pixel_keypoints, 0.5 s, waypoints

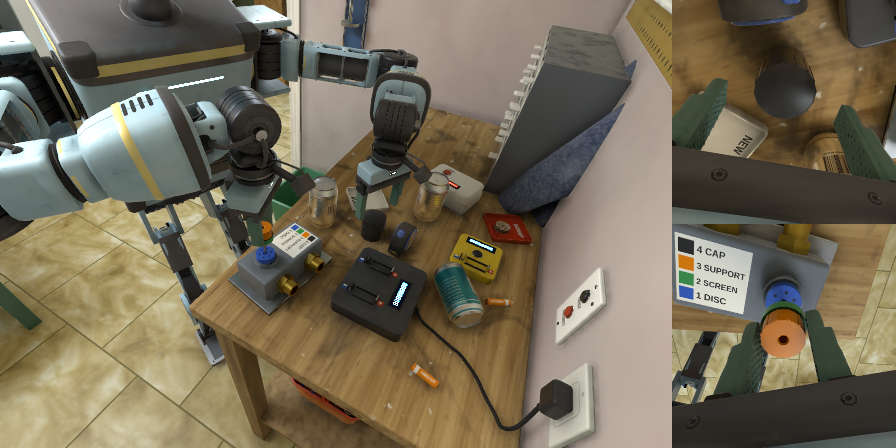R -131 12 578, -7 72 69, -20 67 -72, 35. L 94 -39 742, -7 72 69, -83 34 -43, 88. Base. Camera 1464, 7 -72 -69

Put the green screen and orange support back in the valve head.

R420434514431501509422530516 L546425529523497532552479519 B500500500
